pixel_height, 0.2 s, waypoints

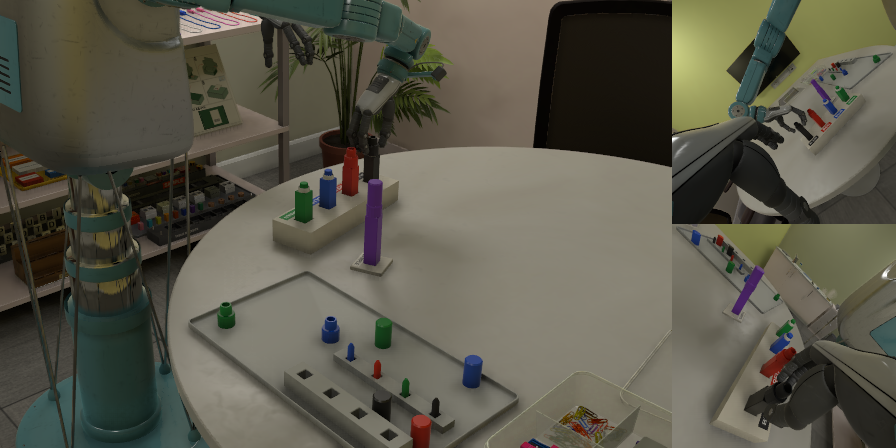R 87 622 1596, -1 100 1, -74 0 -68, 36, tips 15 22 125, 21 72 125, 4 72 125. L -97 513 1803, 19 97 -17, -71 26 66, 96, tips 15 12 123, 21 -106 124, 4 -106 125. Base. Camera 747, 1 45 89, 100 -2 0

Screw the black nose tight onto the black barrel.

R373144125499479499499t500500500i501499500m500499500 L285060234500499500500 B500500500
